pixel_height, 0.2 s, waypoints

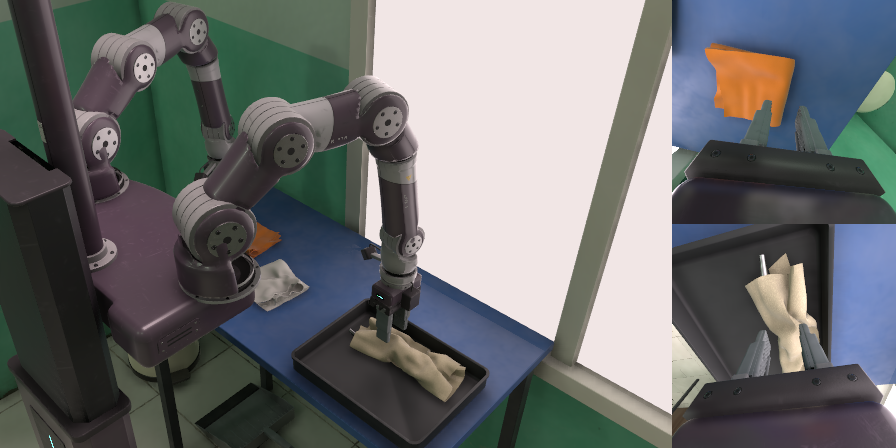R 125 967 1019, -2 100 -3, 69 4 73, 42. L -249 973 1440, 5 100 -4, -79 6 62, 35. Base. Camera 1041, 1 58 82, 100 -1 0

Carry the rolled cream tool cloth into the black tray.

R380320076498500501494 L229209067500500500500 B500500500
